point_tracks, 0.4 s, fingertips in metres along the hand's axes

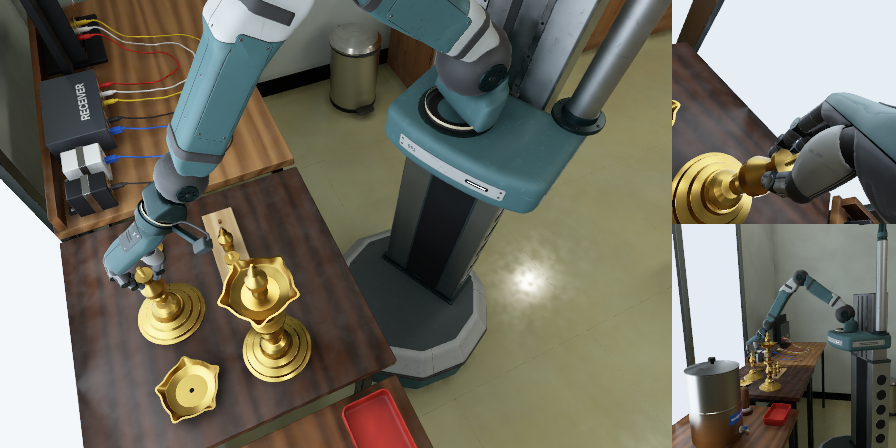R -330 95 767, -8 54 84, -88 36 -31, 13, tips 15 30 124, 21 58 126, 4 58 125. Base. Camera 855, 1 -56 -83
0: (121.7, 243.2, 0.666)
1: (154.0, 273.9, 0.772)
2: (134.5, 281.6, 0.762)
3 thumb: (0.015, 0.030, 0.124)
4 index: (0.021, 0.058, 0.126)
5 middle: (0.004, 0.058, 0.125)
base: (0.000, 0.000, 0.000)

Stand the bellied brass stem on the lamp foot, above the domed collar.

0: (122.5, 245.2, 0.673)
1: (150.7, 276.8, 0.777)
2: (138.9, 281.4, 0.771)
3 thumb: (0.016, 0.045, 0.120)
4 index: (0.020, 0.045, 0.121)
5 middle: (0.004, 0.054, 0.123)
